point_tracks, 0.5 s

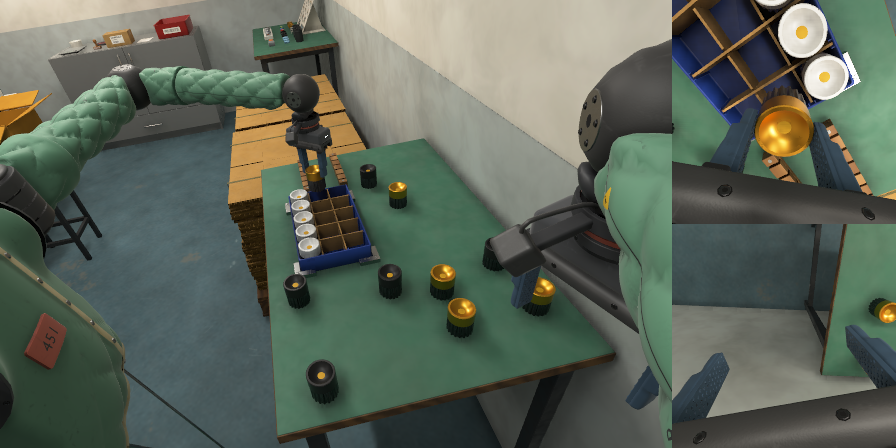R 218 103 350, 12 79 60, -44 -51 74, 110. L -58 -146 1040, 12 79 61, -82 -27 51, 49. Base. Camera 638, -12 -79 -61
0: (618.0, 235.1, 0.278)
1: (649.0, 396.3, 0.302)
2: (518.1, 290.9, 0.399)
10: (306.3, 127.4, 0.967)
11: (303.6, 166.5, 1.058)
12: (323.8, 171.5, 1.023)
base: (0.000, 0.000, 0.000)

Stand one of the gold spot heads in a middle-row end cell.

0: (617.9, 235.0, 0.278)
1: (648.6, 396.1, 0.302)
2: (517.8, 290.7, 0.399)
10: (309.3, 144.3, 0.996)
11: (307.8, 181.3, 1.084)
12: (324.8, 185.9, 1.054)
